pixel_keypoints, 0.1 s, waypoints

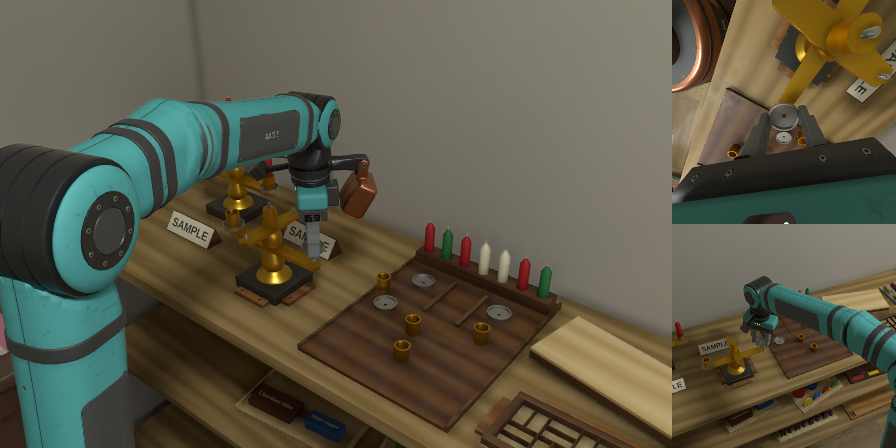R -40 32 1227, 1 86 51, -9 -51 86, 39. Camera 782, -2 -86 -51

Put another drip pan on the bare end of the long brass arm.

R474442505477546508475523501
